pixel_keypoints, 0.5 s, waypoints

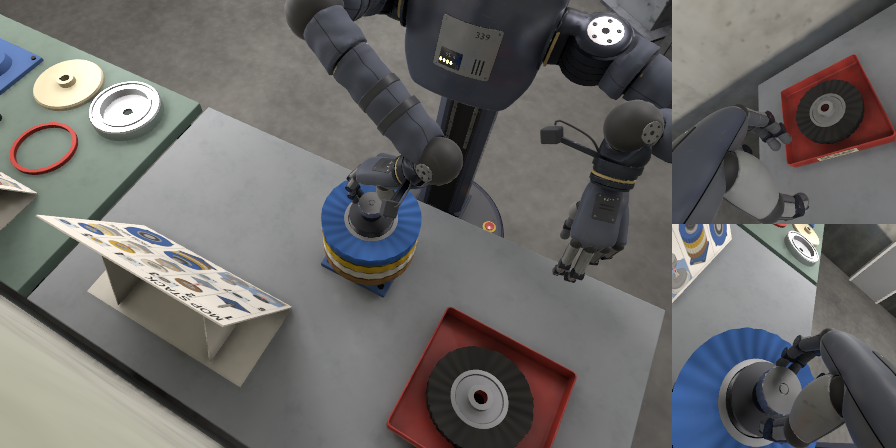R 69 -38 936, 3 52 86, -79 -51 34, 55, tips 15 11 125, 24 81 125, 6 81 126, -10 42 57, -22 42 52. L 378 46 802, 3 51 86, 28 -83 48, 57, tips 15 -11 124, 24 -82 125, 6 -83 126, -10 -40 66, -21 -40 59. Base. Camera 994, -3 -51 -86

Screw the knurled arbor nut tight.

R536412499555471510513467490t500498500i500503500m500503500r500498507l500498507 L758483500t500501500i500500500m500499500r500500500l500500500 B500500500
